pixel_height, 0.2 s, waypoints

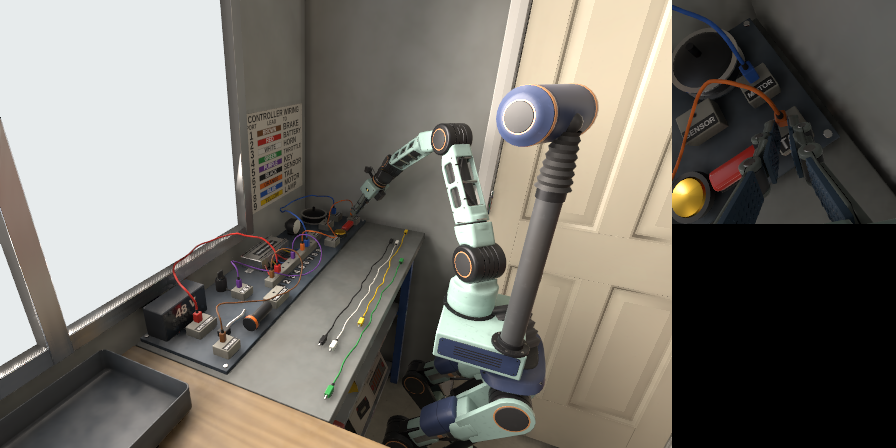R 104 602 1519, -43 81 39, 68 1 74, 12. Base. Camera 678, 1 40 91, 100 -3 0

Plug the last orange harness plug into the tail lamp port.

R355210071500500500488 B500500500
